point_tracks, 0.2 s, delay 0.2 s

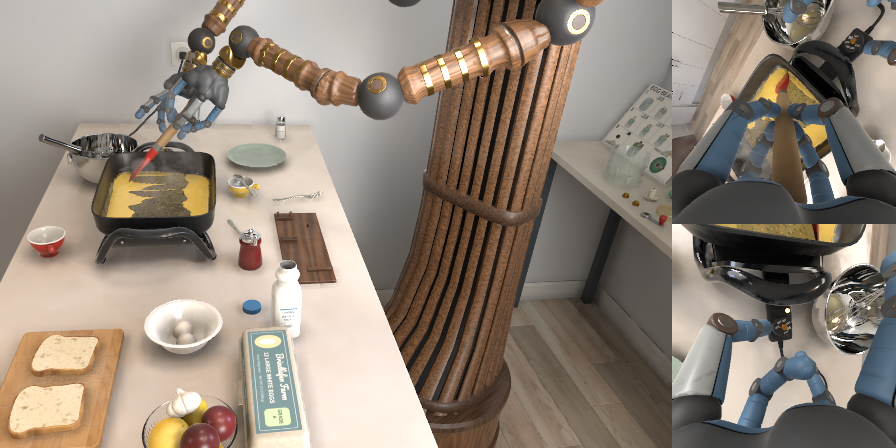R -500 -286 1870, -33 94 9, -81 -34 48, 55, tips 0 -37 179, 141 0 160, 0 38 178, 26 0 113. L -426 -277 1661, -67 69 27, -9 -44 89, 20, tips 0 21 178, 20 1 179, 0 -19 178, -19 0 178. Base. Camera 844, 8 -87 -49
0: (183.9, 92.1, 1.859)
1: (180.1, 132.8, 1.852)
2: (163.3, 126.4, 1.888)
3: (0.000, -0.037, 0.179)
4: (0.141, 0.000, 0.160)
5: (0.000, 0.038, 0.178)
6: (0.026, 0.000, 0.113)
10: (205.4, 87.9, 1.628)
11: (179.4, 118.9, 1.679)
12: (177.4, 123.2, 1.643)
13: (0.000, 0.021, 0.178)
14: (0.020, 0.001, 0.179)
15: (0.000, -0.019, 0.178)
16: (-0.019, 0.000, 0.178)
base: (0.000, 0.000, 0.000)

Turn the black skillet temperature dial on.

0: (184.3, 91.7, 1.859)
1: (180.6, 132.5, 1.852)
2: (163.8, 126.0, 1.888)
4: (0.140, 0.000, 0.161)
10: (228.0, 78.0, 1.625)
11: (206.7, 113.5, 1.678)
12: (205.7, 116.3, 1.655)
13: (-0.002, 0.002, 0.167)
14: (-0.008, 0.000, 0.161)
15: (0.000, 0.007, 0.161)
16: (0.010, 0.000, 0.159)
